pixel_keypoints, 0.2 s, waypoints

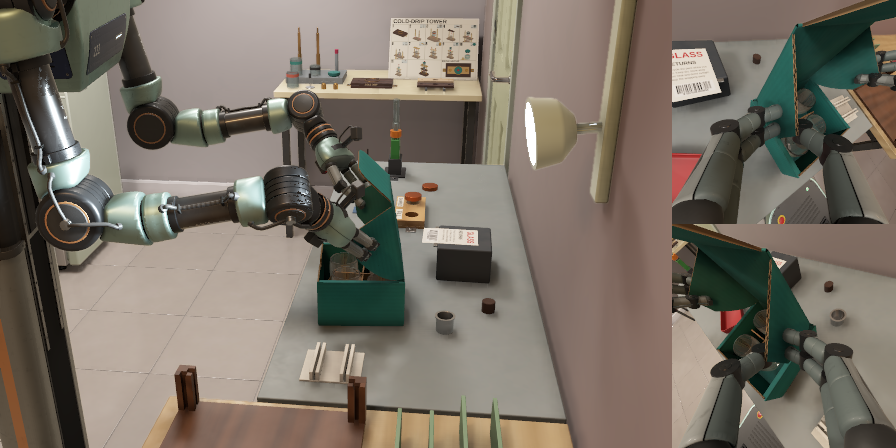R 48 34 1294, 51 33 80, 58 55 -60, 1, tips 0 -11 146, 12 6 146, -12 7 147. L 51 -45 1473, 49 81 -33, -61 4 -79, 0, tips 0 7 146, 12 -9 146, -12 -11 146. Base. Camera 1521, -1 -92 -40

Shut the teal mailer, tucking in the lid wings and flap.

R482498517521521511526529513t500512495i500495498m500490496 L487407494518472490525473494t500491495i500505498m500508497 B500500500
